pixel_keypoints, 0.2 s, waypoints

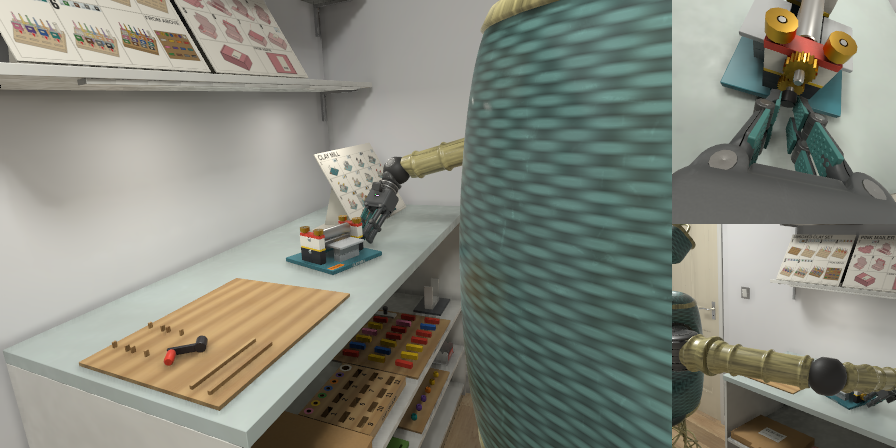R 84 28 1325, -46 84 -30, -70 -13 71, 19. Base. Camera 395, -7 -97 -24

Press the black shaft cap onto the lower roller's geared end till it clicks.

R544464499529514504525512494 B500500500
